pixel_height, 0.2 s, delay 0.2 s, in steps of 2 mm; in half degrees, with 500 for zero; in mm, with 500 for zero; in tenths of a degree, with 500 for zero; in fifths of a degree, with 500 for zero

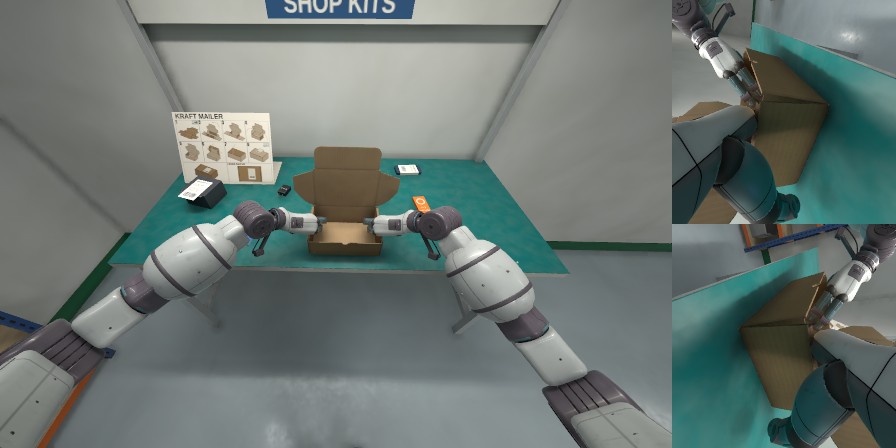R 169 613 549, 3 69 72, -100 3 1, 42, tips 21 28 153, 30 90 155, 6 90 155. L -105 609 554, 0 69 73, -100 -3 3, 41, tips 21 -28 153, 30 -89 155, 6 -89 155. Base. Head 0 48. Camera 1455, 0 74 67, 100 0 0

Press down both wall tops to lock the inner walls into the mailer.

R381227411500501499482t500500500i500483496m501488497 L306226412500499501481t500500500i500517495m500511497 B500500500 E500499
